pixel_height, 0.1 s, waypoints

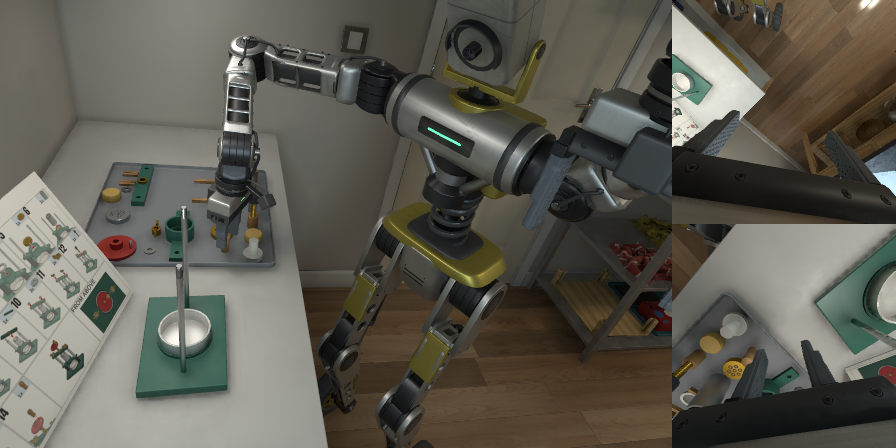R -130 616 774, -5 100 1, -28 0 -96, 44. L 261 204 302, 0 100 0, 68 0 -73, 110. Base. Camera 739, 10 57 81, 99 -17 0

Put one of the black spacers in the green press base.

R232214133495520484500 L600249536500500500500 B499500500
